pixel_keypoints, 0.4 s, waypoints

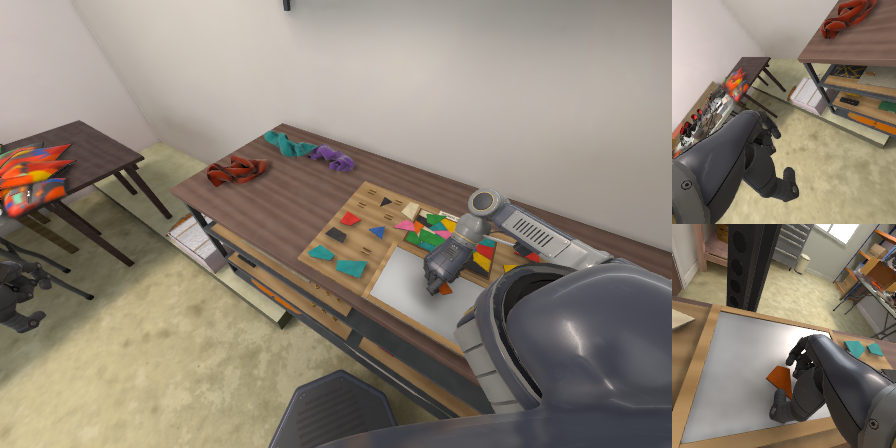R 279 168 591, 10 77 63, -85 39 -34, 25, tips 15 18 107, 17 72 108, 6 43 72, -10 41 63, -21 39 58. L -530 144 411, 0 65 76, 52 65 -56, 31, tips 15 -15 108, 16 -79 109, 6 -43 74, -10 -40 66, -21 -39 59. Base. Camera 1418, 0 -65 -76

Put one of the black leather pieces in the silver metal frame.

R614547497611585499597601495t500500500i499505500m500500501r500500501l500500501 L137567500209635496215596504t500500501i500501500m500500500r500500500l501500500 B500500500
